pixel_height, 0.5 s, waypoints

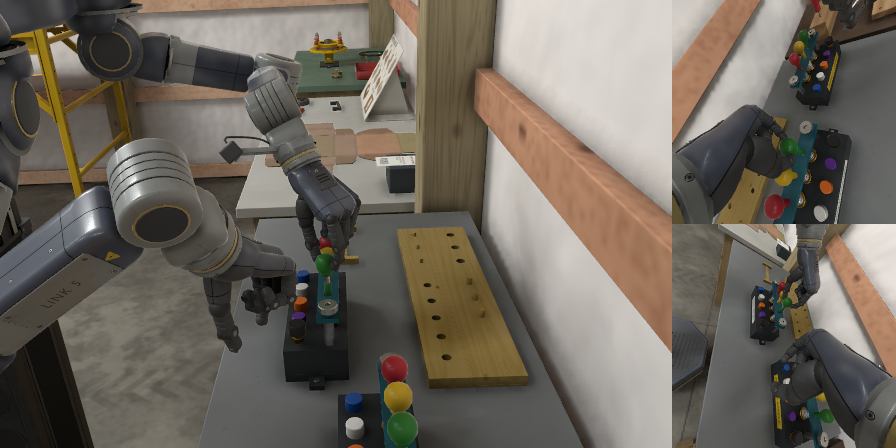R -114 385 554, 0 100 0, 47 0 88, 21, tips 15 22 124, 15 72 125, 6 43 74, -10 40 66, -21 39 60. L -33 426 781, 0 100 0, -70 0 72, 12, tips 15 -28 124, 15 -66 125, 7 -45 62, -10 -43 56, -22 -42 51. Base. Camera 598, -2 43 90, 100 4 0

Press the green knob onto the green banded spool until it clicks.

R247326213500500500501t500500500i500500500m500500500r500500500l500500499 L325265159500500500488t505465485i507534484m500500500r500500500l500500500
